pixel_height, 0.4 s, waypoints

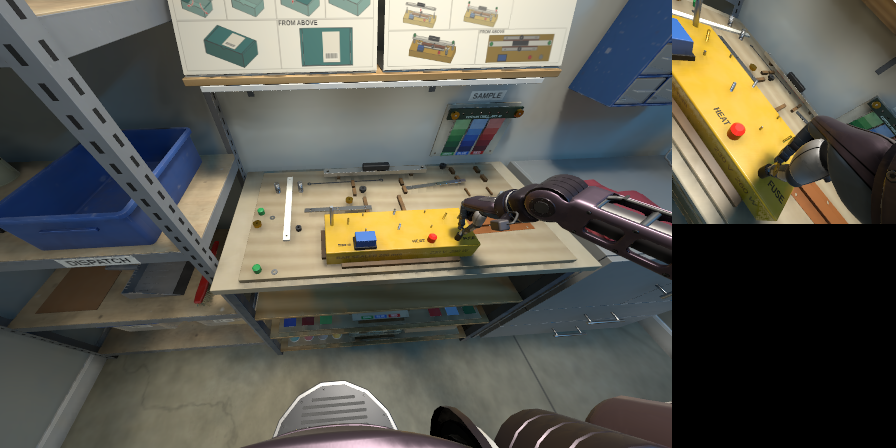R 316 426 362, 0 100 0, -33 0 94, 0, tips 13 31 105, 14 44 106, 5 38 53, -9 36 47, -18 35 42. Base. Camera 546, 0 75 66, 100 0 0

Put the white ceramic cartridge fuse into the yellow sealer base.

R461228113500500500501t501511496i501495498m500500500r500500500l500500500 B500500500
